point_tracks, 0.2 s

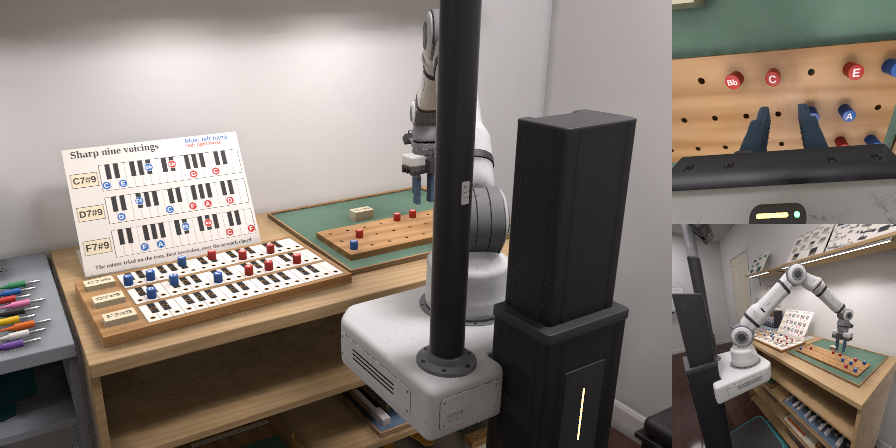R 230 -68 1713, 2 95 32, 88 -17 45, 31. Base. Camera 586, -2 -94 -33
0: (423.7, 152.3, 1.675)
1: (414.6, 198.7, 1.702)
2: (430.5, 195.8, 1.725)
base: (0.000, 0.000, 0.000)

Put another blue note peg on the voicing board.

0: (437.5, 149.1, 1.708)
1: (428.4, 194.6, 1.735)
2: (443.9, 191.7, 1.758)
base: (0.000, 0.000, -0.001)
